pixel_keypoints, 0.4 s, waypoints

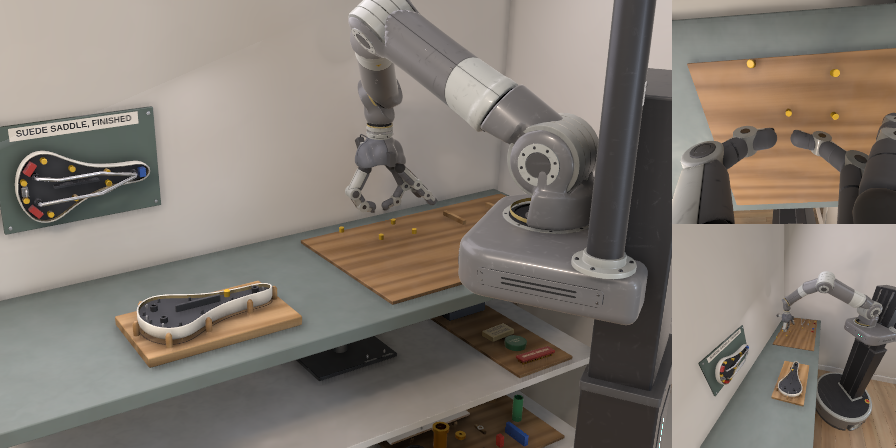R 100 -35 2029, 1 93 37, 91 -16 39, 16, tips 0 -21 158, 30 124 157, 0 18 161, -30 125 157. Base. Camera 803, -1 -93 -37

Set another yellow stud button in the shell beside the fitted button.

R545439514536512513552507514t500500500i500500500m500500500r500499500 B500500500
